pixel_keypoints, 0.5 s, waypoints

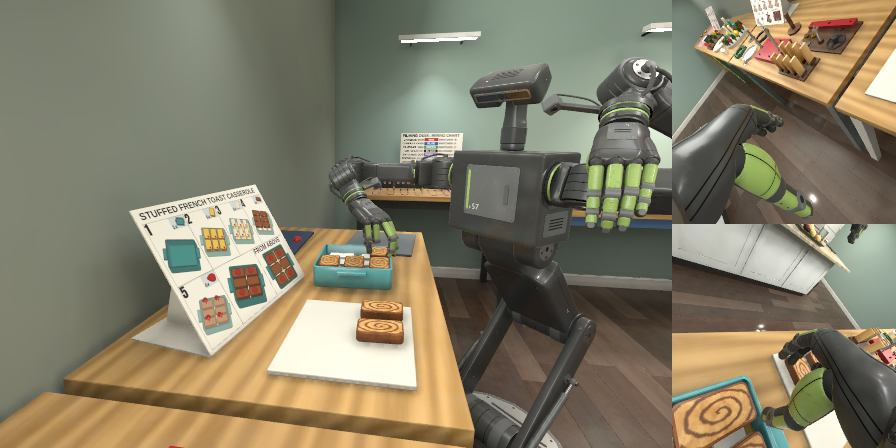R 112 67 910, 10 99 12, 58 4 -82, 65, tips 15 7 124, 24 87 126, 7 87 125, -10 41 66, -21 39 60. L 392 -14 533, -1 97 22, 57 -18 80, 96, tips 15 12 123, 21 -106 124, 4 -106 125, -13 -107 122, -28 -104 102. Base. Camera 1247, 0 -97 -23

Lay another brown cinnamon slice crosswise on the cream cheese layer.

R546491352544559386548580348i500500500m500500500l500500500 L773362499 B500500500
